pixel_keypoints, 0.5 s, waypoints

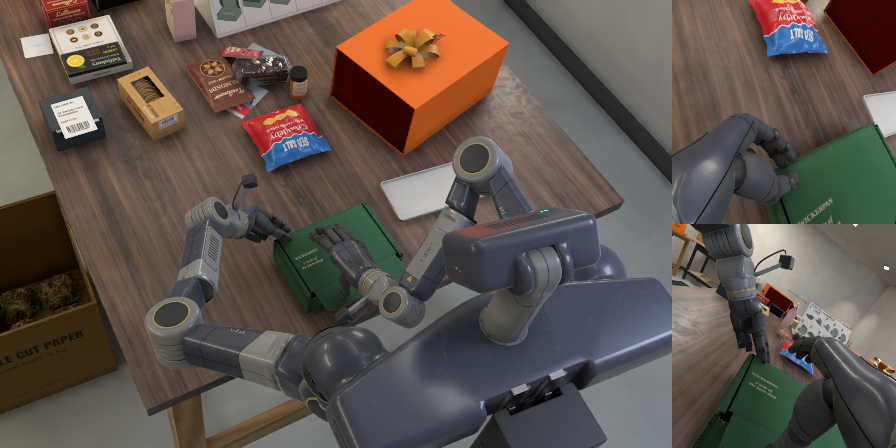R -19 87 1621, -41 15 90, -39 -92 -2, 96, tips 13 -23 117, 21 116 118, 4 116 119, -12 117 115, -28 114 95. L -113 22 1707, 77 44 46, 28 42 -87, 11, tips 16 -33 125, 23 -59 126, 6 -60 125, -10 -40 66, -21 -39 60. Base. Camera 1496, 10 -56 -82

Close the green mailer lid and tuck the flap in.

R517569509503613510481538508t503500500i500500500m500500500r500500500l500501499 L403480502448519505446513499t490493497i500500500m500500500r500500501l501500500 B500500500
